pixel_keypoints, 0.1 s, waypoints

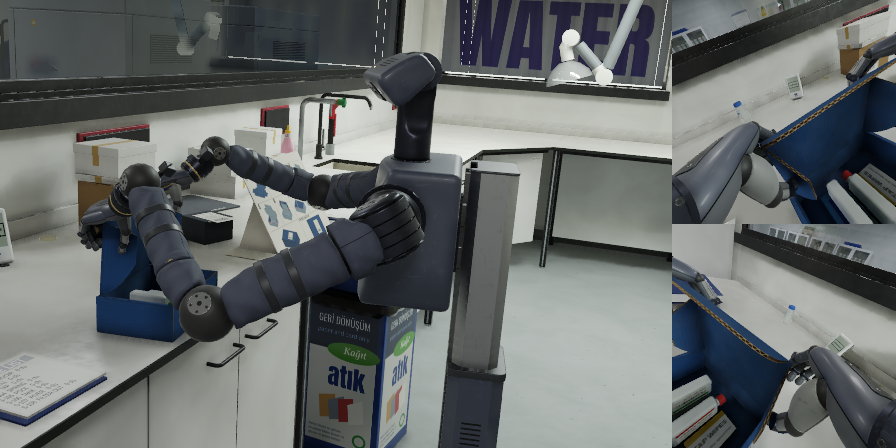R -428 -10 1787, -18 98 -11, -96 -20 -18, 54, tips 14 10 124, 22 79 126, 4 78 126, -12 79 122, -27 81 109. L -463 41 1569, -7 82 57, 88 32 -35, 36, tips 13 -22 124, 21 -73 125, 4 -73 125, -12 -69 122, -27 -71 109. Base. Camera 622, 6 -97 -23

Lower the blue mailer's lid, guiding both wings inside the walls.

R331419500334497499306489500t504504500i500500500m500500500r500500500l500500500 L273456500289536500267520501t502501500i500499500m500499500r500500500l500500500 B500500500
